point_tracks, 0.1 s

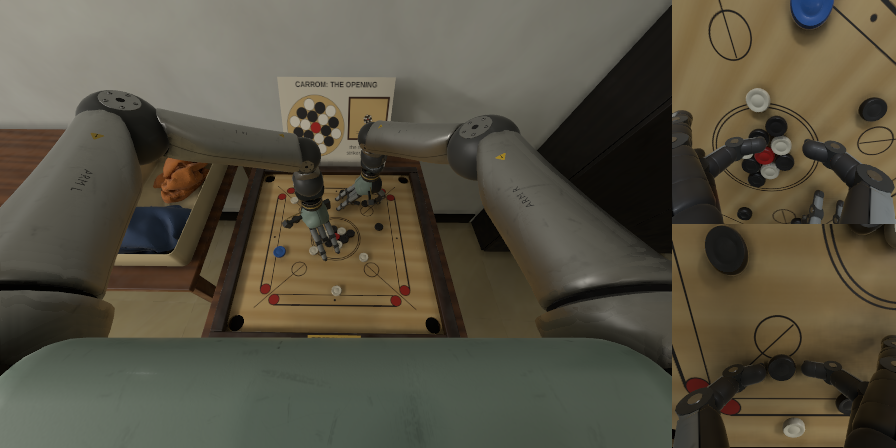R 109 -76 851, -1 55 84, -100 6 -5, 36, tips 0 -28 129, 23 102 130, 0 25 131, -23 103 129. L -62 28 741, 3 58 82, -49 -70 52, 36, tips 0 28 129, 23 -98 132, 0 -26 131, -23 -95 135. Base. Head 0 57. Camera 678, 0 -54 -84
0: (367.8, 180.8, 0.750)
1: (371.0, 202.6, 0.852)
2: (356.5, 203.5, 0.849)
3: (0.000, -0.028, 0.129)
4: (0.023, 0.102, 0.130)
5: (0.000, 0.025, 0.131)
6: (-0.023, 0.103, 0.129)
10: (312.2, 208.7, 0.643)
11: (312.6, 225.5, 0.755)
12: (320.2, 237.8, 0.726)
13: (0.000, 0.028, 0.129)
14: (0.023, -0.098, 0.132)
15: (0.000, -0.026, 0.131)
16: (-0.023, -0.095, 0.135)
base: (0.000, 0.000, 0.000)
head: (0.000, 0.995)

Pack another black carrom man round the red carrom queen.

0: (367.8, 181.5, 0.752)
1: (368.8, 203.3, 0.854)
2: (358.6, 203.9, 0.852)
3: (0.000, -0.018, 0.129)
4: (0.023, 0.102, 0.129)
5: (0.000, 0.019, 0.131)
10: (304.8, 197.1, 0.657)
11: (304.4, 215.8, 0.768)
12: (315.2, 225.6, 0.744)
13: (0.000, 0.029, 0.129)
14: (0.023, -0.102, 0.129)
15: (0.000, -0.026, 0.130)
16: (-0.023, -0.102, 0.130)
